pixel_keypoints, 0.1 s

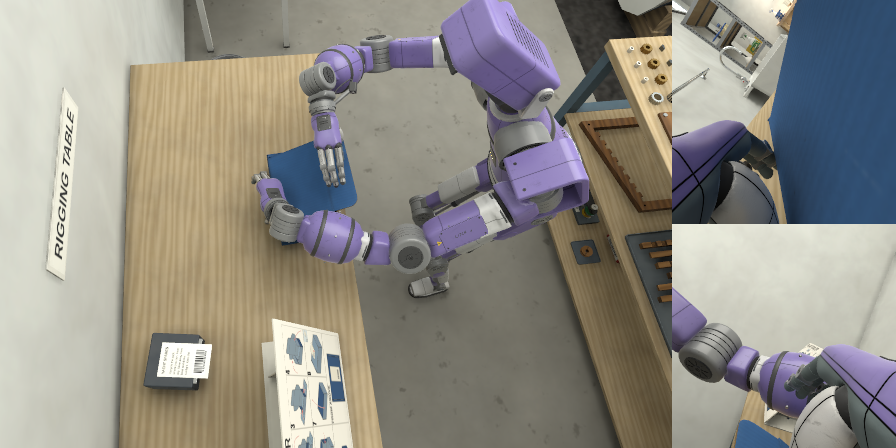R 11 -136 1203, 22 80 55, -3 57 -82, 96, tips 15 -12 123, 21 105 124, 4 106 125, -12 107 121. L -189 -63 1319, -39 21 90, 13 98 -18, 94, tips 15 8 124, 21 -101 126, 4 -101 125, -13 -102 121. Base. Camera 2108, 6 -39 -92

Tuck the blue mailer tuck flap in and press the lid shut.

R497354523507407517507436520t499500500i500501500m500500500r500500500 L442446500432497499427432501t501500500i500500500m500501501r500500500 B500500500
